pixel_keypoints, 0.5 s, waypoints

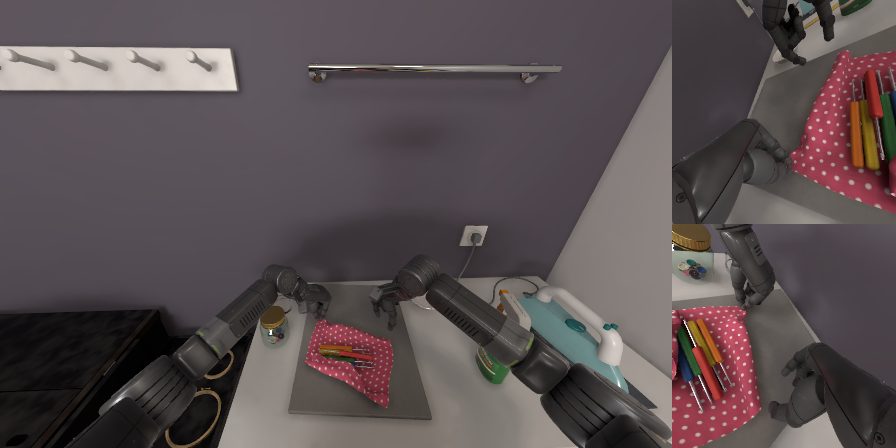R 136 271 637, 6 95 31, -41 -26 87, 26, tips 15 18 124, 15 75 125, 6 44 74, -10 40 66, -21 39 59. L -51 296 712, 0 90 45, -83 25 -50, 0, tips 12 -43 125, 17 -50 125, 6 -45 63, -10 -43 56, -22 -42 51. Base. Camera 821, 0 -90 -45

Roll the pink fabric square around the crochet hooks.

R551595482551659477546645472t500500500i500499500m500500501r500500500l500500501 L482594501480639501486635501t505484494i503515494m500500500r500500500l501501501 B500500500
